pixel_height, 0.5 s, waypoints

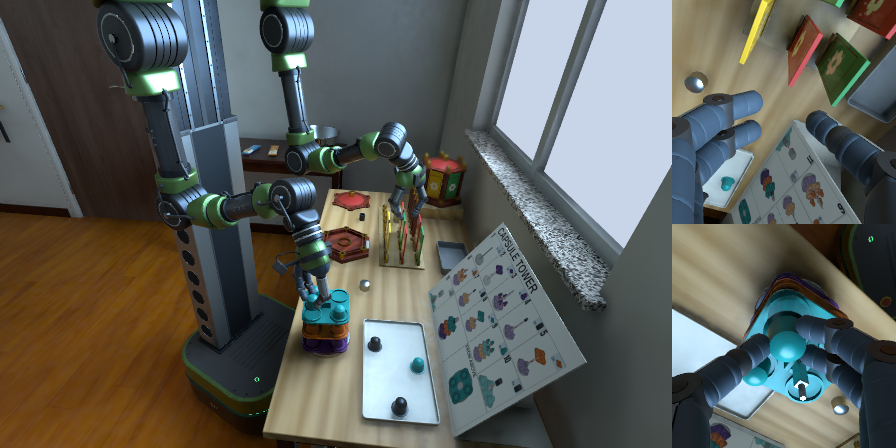R -38 547 570, 0 100 0, -60 0 80, 18, tips 0 -17 146, 12 17 147, -12 18 147. L 230 519 909, 3 99 -12, 96 1 27, 30, tips 0 24 146, 12 -23 146, -12 -23 147. Base. Camera 722, 1 53 85, 100 -3 0

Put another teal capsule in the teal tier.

R312302154500500500485t500506498i500495498m500496499 L406212203500501500501t500500500i500500500m500501500 B500500500
